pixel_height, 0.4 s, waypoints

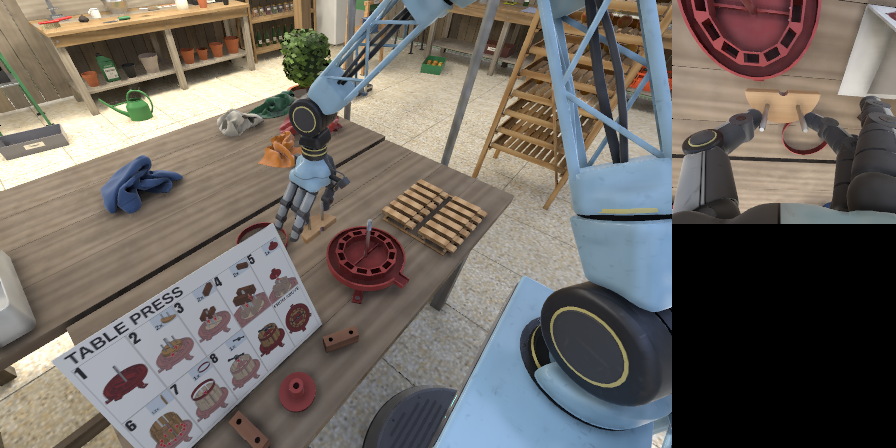R -48 566 634, -2 100 -2, -66 -3 -75, 56, tips 0 -42 175, 30 105 172, 0 38 178, -30 105 172. Camera 744, 1 70 72, 100 -2 0

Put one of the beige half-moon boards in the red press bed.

R349215169500503500485t500504499i500500500m500493499r500500500
